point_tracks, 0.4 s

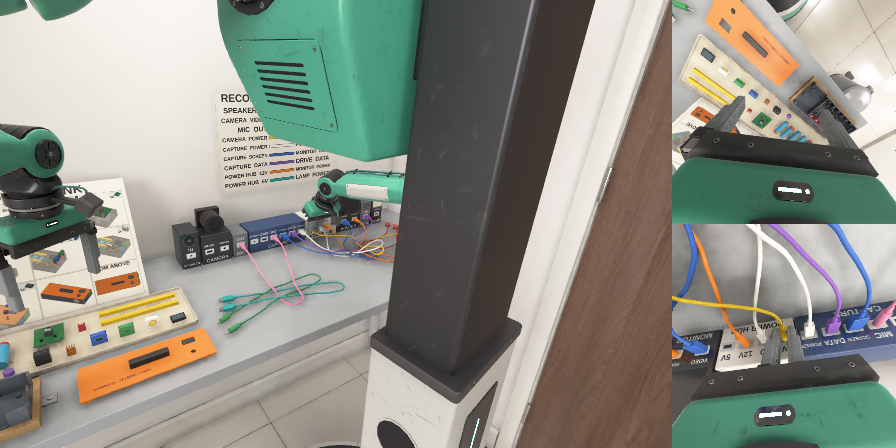R -77 15 1245, -33 65 69, -81 19 -56, 10. L -439 93 588, -6 92 39, -36 34 -87, 110. Base. Camera 548, 5 -92 -39
0: (323.0, 202.9, 1.162)
1: (315.9, 226.6, 1.253)
2: (308.3, 228.3, 1.236)
10: (37.6, 211.0, 0.541)
11: (10.8, 303.7, 0.531)
12: (94.8, 263.9, 0.644)
base: (0.000, 0.000, 0.000)

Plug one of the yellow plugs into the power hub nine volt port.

0: (323.1, 203.5, 1.162)
1: (317.6, 226.0, 1.259)
2: (306.1, 228.6, 1.234)
10: (38.0, 210.8, 0.543)
11: (11.2, 303.2, 0.533)
12: (95.0, 263.7, 0.646)
base: (0.000, 0.000, 0.001)
